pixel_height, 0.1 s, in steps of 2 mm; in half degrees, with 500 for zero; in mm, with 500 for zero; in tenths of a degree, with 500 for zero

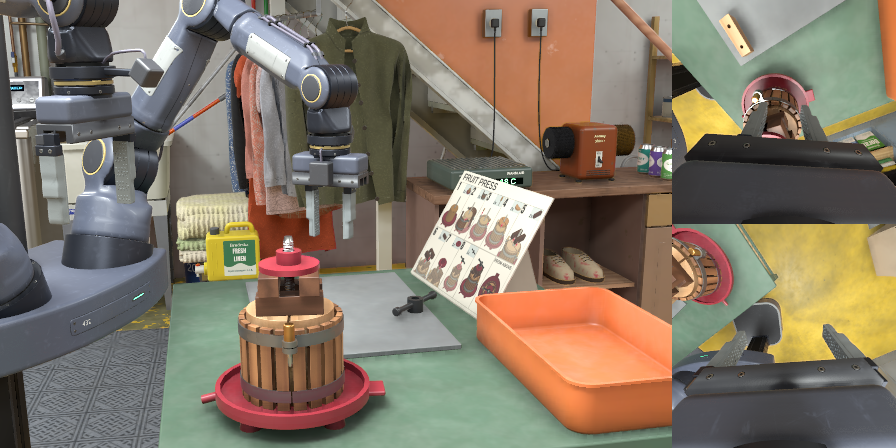R -276 161 859, 0 100 0, -34 0 -94, 110. L -13 274 1198, 0 100 0, 92 1 -39, 47. Base. Camera 1314, 0 22 98, 100 2 0

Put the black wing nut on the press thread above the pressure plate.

R093201577500500500500 L345236508500504500506 B500500500
